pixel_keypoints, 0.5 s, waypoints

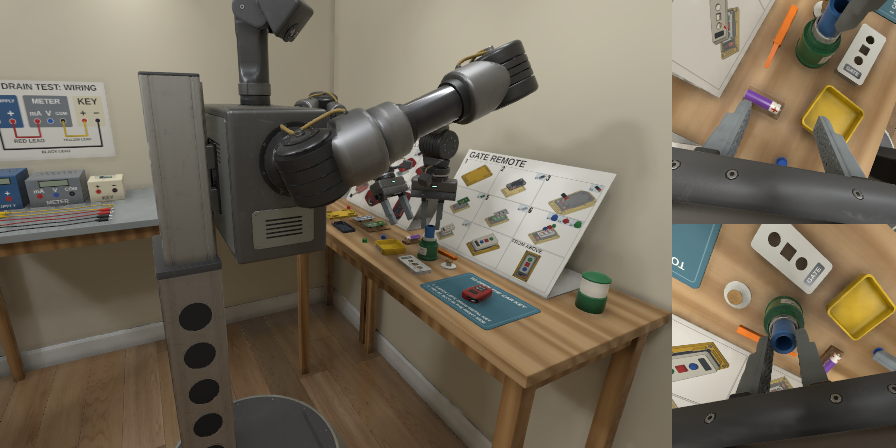R 250 0 1005, -2 95 31, -95 -11 29, 25. L 192 -17 1118, 36 92 -13, -75 20 -63, 66. Base. Camera 412, 2 -95 -32

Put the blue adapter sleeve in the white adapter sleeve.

R596445507600511508585509506 L549435500 B500500500
